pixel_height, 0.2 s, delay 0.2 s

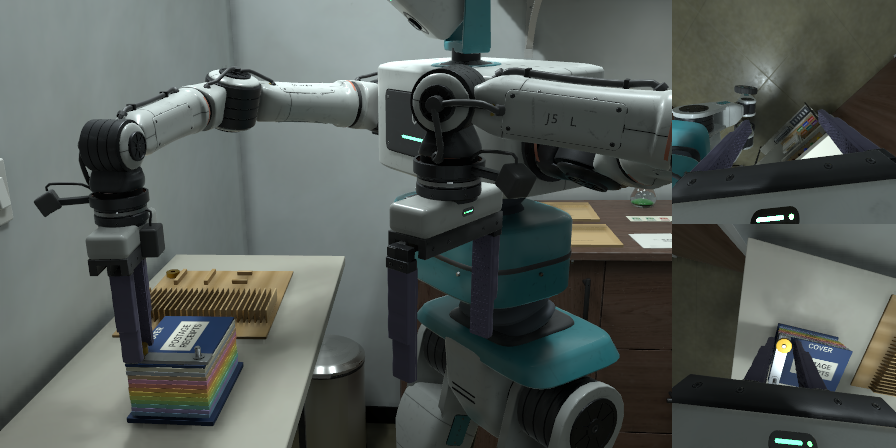R -268 400 815, 0 100 0, 3 0 100, 35. L 105 341 670, 0 100 0, -71 0 -70, 122. Base. Camera 505, -1 29 96, 100 3 0

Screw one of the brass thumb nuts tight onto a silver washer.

R137343104500395500500 L444344164 B500500500
